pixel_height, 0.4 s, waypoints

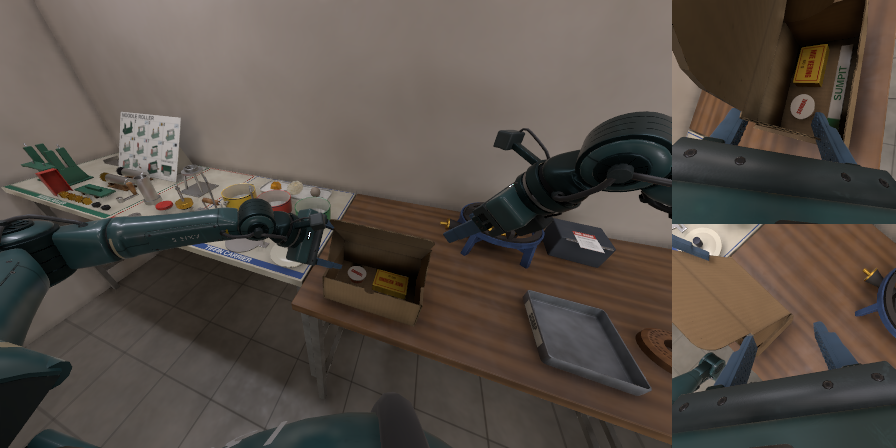R 238 249 329, -24 83 51, 82 -11 57, 70. L 9 365 393, 74 61 29, -23 63 -75, 72. Base. Head 13 37. Camera 492, 0 60 80, 100 0 0

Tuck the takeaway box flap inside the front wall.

R443207269497466497500 L339248125499500501496 B500500500
